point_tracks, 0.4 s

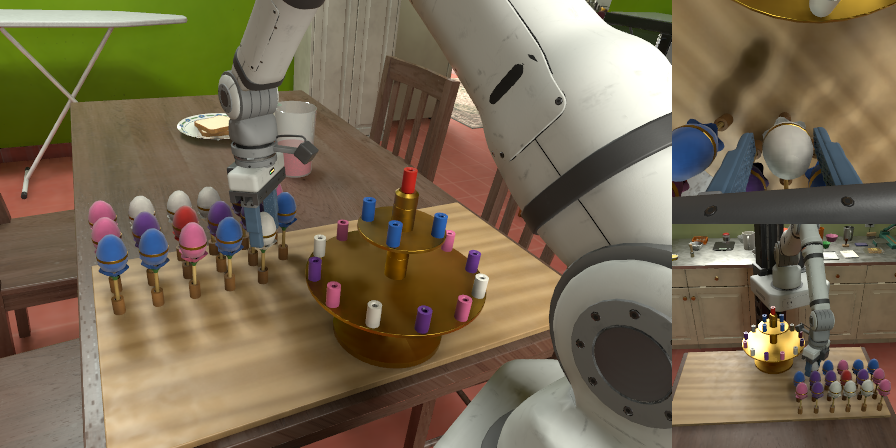R -118 11 816, 4 89 46, -28 45 -85, 52. Base. Camera 535, 7 -87 -49
0: (255.4, 160.7, 0.761)
1: (271.9, 219.7, 0.847)
2: (254.3, 240.3, 0.786)
base: (0.000, 0.000, 0.000)

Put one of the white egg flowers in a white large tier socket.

0: (255.4, 161.2, 0.761)
1: (269.9, 222.4, 0.840)
2: (256.5, 238.2, 0.793)
